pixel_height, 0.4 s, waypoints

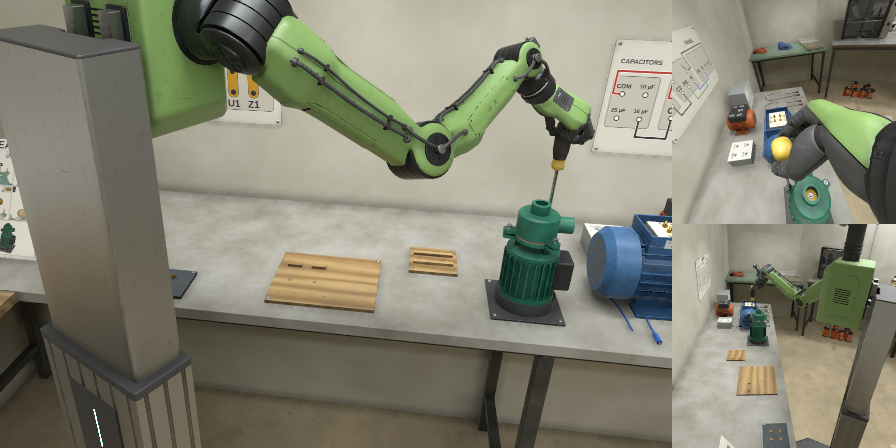R 477 382 1163, 23 79 56, 87 9 -48, 26, tips 15 25 125, 24 64 126, 6 68 124, -10 43 56. Base. Camera 767, 1 46 89, 100 -2 0

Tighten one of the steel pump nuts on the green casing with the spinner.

R564132384469474515508t500495500i500504500m500504500r500499500 B500500500
